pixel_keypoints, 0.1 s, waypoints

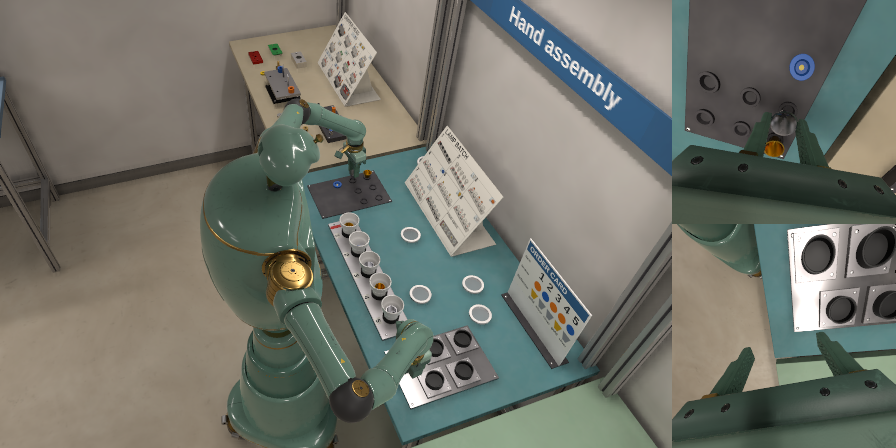R 192 426 1510, -2 68 73, 89 -32 33, 85. L 72 -217 2225, -1 68 73, -46 -65 60, 34. Base. Camera 1547, 2 -68 -73

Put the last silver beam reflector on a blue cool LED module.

R573695499551738500583715499 L518389477514419477520428480 B500500500
